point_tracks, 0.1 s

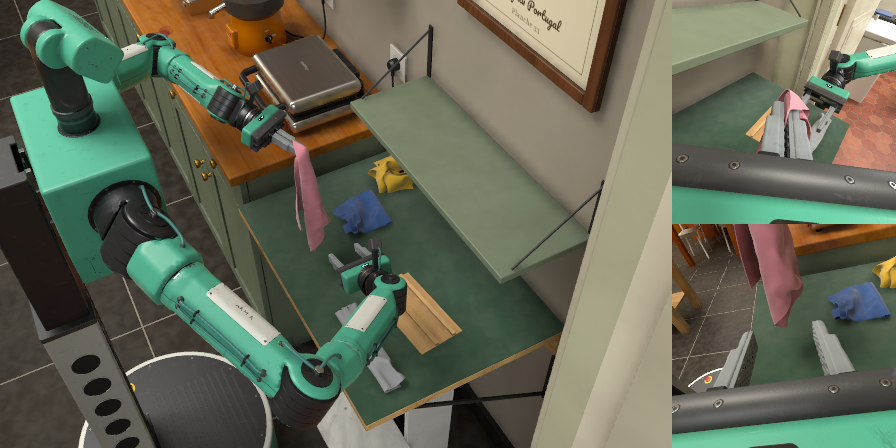R 22 69 1746, -43 -38 82, 89 -36 29, 56. L -88 -172 1741, 82 53 -23, -55 61 -57, 2. Base. Camera 1504, -5 -69 -72
0: (368.9, 276.3, 1.648)
1: (330.1, 259.3, 1.735)
2: (359.2, 247.1, 1.757)
10: (254.8, 121.7, 1.768)
11: (293.8, 150.4, 1.734)
12: (299.4, 145.1, 1.747)
base: (0.000, 0.000, 0.000)

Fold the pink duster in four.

0: (369.0, 276.3, 1.648)
1: (330.1, 259.3, 1.735)
2: (359.3, 247.1, 1.757)
10: (256.2, 114.6, 1.747)
11: (295.2, 147.7, 1.730)
12: (300.1, 142.8, 1.742)
